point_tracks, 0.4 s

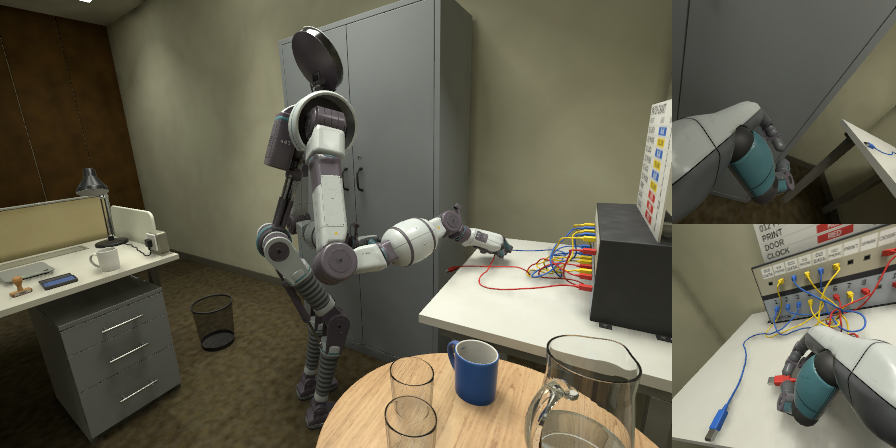R 599 110 1244, 54 51 67, 73 11 -67, 0, tips 22 45 133, 28 74 136, 9 55 80. L 244 130 1449, 85 49 -17, -32 24 -92, 5, tips 24 -40 133, 26 -77 135, 8 -54 93. Base. Camera 1251, -7 -97 -24
0: (487.1, 236.8, 1.164)
1: (491.8, 251.8, 1.251)
2: (497.4, 252.7, 1.237)
3: (0.022, 0.045, 0.133)
4: (0.028, 0.074, 0.136)
5: (0.009, 0.055, 0.080)
10: (366.9, 239.1, 1.469)
11: (390.3, 253.8, 1.437)
12: (391.2, 251.9, 1.460)
13: (0.024, -0.040, 0.133)
14: (0.026, -0.077, 0.135)
15: (0.008, -0.054, 0.093)
base: (0.000, 0.000, 0.000)

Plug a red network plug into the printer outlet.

0: (485.4, 231.8, 1.153)
1: (492.0, 247.5, 1.236)
2: (497.6, 248.5, 1.221)
3: (0.027, 0.064, 0.122)
4: (0.031, 0.054, 0.125)
5: (0.009, 0.055, 0.079)
10: (366.9, 239.1, 1.469)
11: (390.2, 253.8, 1.437)
12: (391.2, 251.9, 1.460)
14: (0.026, -0.077, 0.136)
15: (0.008, -0.054, 0.092)
